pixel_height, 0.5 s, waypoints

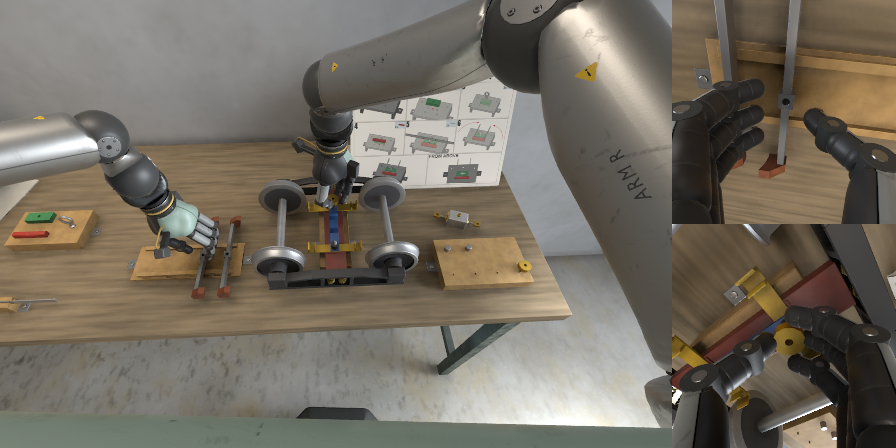R -8 559 473, 0 100 0, 49 0 87, 19, tips 0 -15 143, 23 10 143, 0 22 147, -23 9 143. L -308 615 377, 12 99 0, -99 12 -5, 32, tips 0 25 145, 23 -24 146, 0 -24 147, -23 -24 146. Base. Head 1 54. Camera 678, 0 81 58, 100 0 0

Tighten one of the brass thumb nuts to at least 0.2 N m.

R330196119500614500485t500513495i500500501m500487496r500499500 L197246063500500500501t500500500i500500500m500500500r500501500 B500500500 E500500
